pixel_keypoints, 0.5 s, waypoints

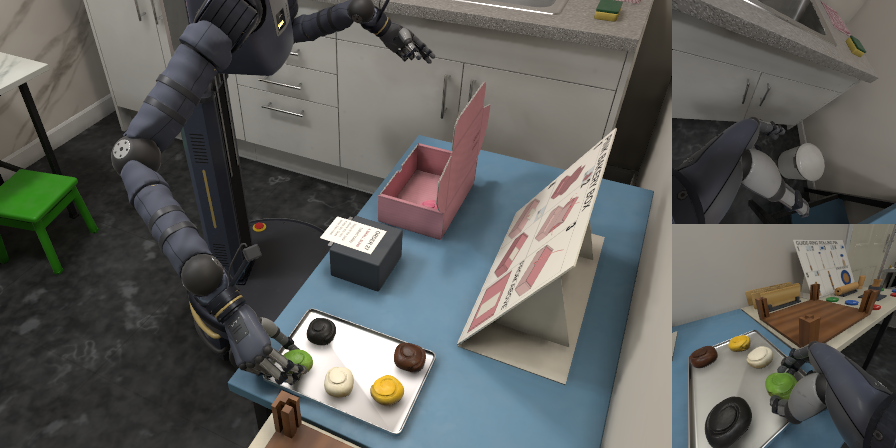R -71 240 1071, 70 53 48, 15 55 -82, 33, tips 15 23 123, 23 71 125, 6 72 124, -9 40 63, -21 39 57. L 250 -476 1738, 66 74 -13, -42 21 -88, 96, tips 15 12 123, 24 -105 124, 6 -106 125, -10 -40 66, -22 -39 60. Base. Camera 890, -3 -77 -64

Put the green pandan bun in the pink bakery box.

R409627479461660479463690482t500499501i500499500m500498500r499501497l500500498 L558206500t500500500i500500500m500500500r500500500l501500501
